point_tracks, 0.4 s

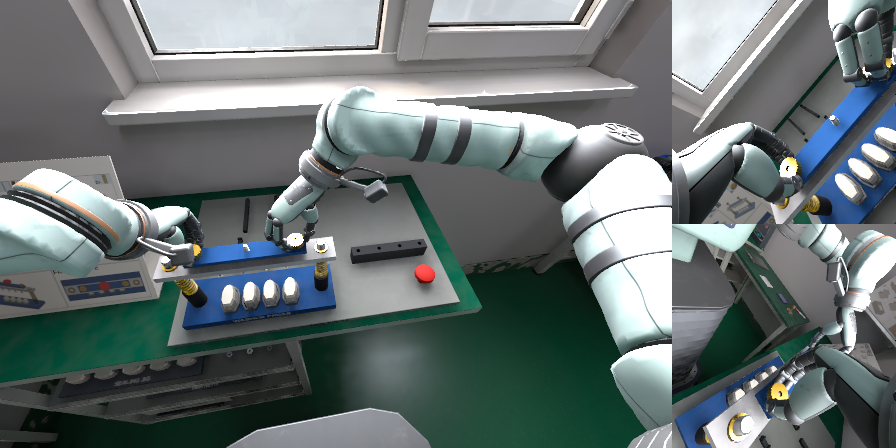R -65 26 433, -2 65 76, -91 31 -29, 19, tips 13 24 104, 20 54 105, 5 56 105. L -228 44 413, -2 66 75, 10 75 -65, 21, tips 13 -23 104, 20 -56 105, 5 -57 105. Base. Head -9 41. Camera 549, 2 -65 -76
0: (286.4, 183.2, 0.342)
1: (306.2, 235.1, 0.439)
2: (284.0, 242.8, 0.428)
3: (0.013, 0.024, 0.104)
4: (0.020, 0.054, 0.105)
5: (0.005, 0.056, 0.105)
10: (152.0, 194.3, 0.323)
11: (186.8, 261.8, 0.400)
12: (193.6, 240.4, 0.427)
13: (0.013, -0.023, 0.104)
14: (0.020, -0.056, 0.105)
15: (0.005, -0.057, 0.105)
base: (0.000, 0.000, 0.000)
head: (-0.161, 0.715)

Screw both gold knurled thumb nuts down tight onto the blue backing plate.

0: (284.7, 182.3, 0.343)
1: (300.5, 240.7, 0.431)
2: (287.9, 236.2, 0.436)
3: (0.014, 0.036, 0.101)
4: (0.019, 0.050, 0.104)
5: (0.005, 0.049, 0.103)
10: (150.3, 194.6, 0.322)
11: (180.9, 256.2, 0.406)
12: (196.7, 246.4, 0.418)
13: (0.014, -0.032, 0.102)
14: (0.019, -0.051, 0.104)
15: (0.005, -0.053, 0.104)
